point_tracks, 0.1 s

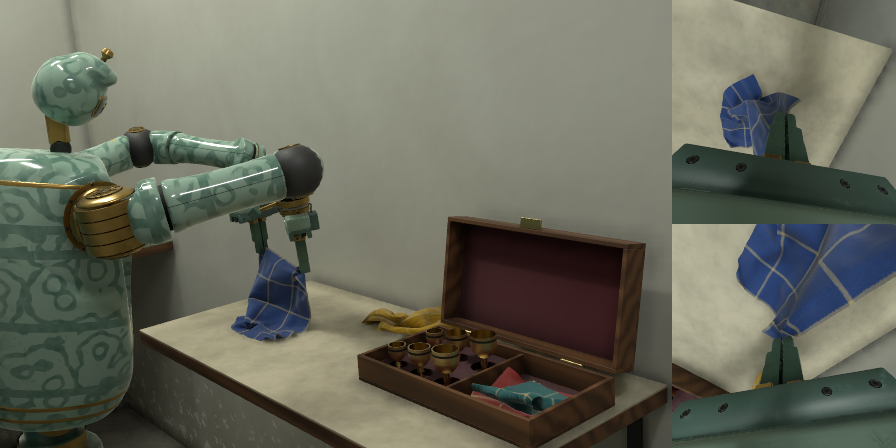R -67 90 1743, 16 96 24, -14 -22 96, 1. L -169 53 1869, 14 96 25, 78 -26 57, 2. Base. Camera 586, -8 -97 -21
0: (293.9, 211.1, 1.714)
1: (304.1, 266.8, 1.732)
2: (303.0, 264.1, 1.753)
10: (252.1, 195.4, 1.839)
11: (264.6, 245.2, 1.875)
12: (256.7, 247.8, 1.863)
base: (0.000, 0.000, 0.000)

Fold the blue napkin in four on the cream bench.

0: (299.3, 214.2, 1.725)
1: (309.6, 269.4, 1.744)
2: (308.5, 266.9, 1.763)
10: (257.4, 198.9, 1.851)
11: (269.5, 248.4, 1.887)
12: (262.3, 250.8, 1.875)
